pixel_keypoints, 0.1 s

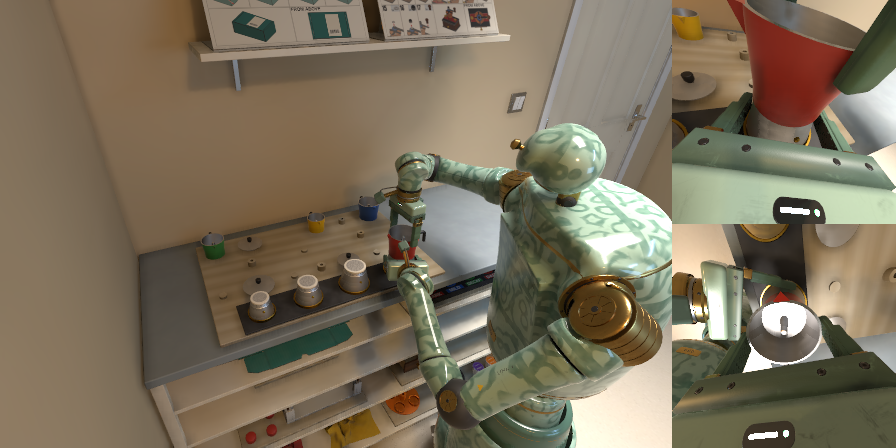R 199 29 1122, -1 85 53, -45 -48 75, 91. L 199 107 1166, 0 -24 97, 100 0 0, 84. Base. Camera 1637, 0 -85 -53

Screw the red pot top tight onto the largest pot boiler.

R570460500579531494553498506 L571572500577551500549552500
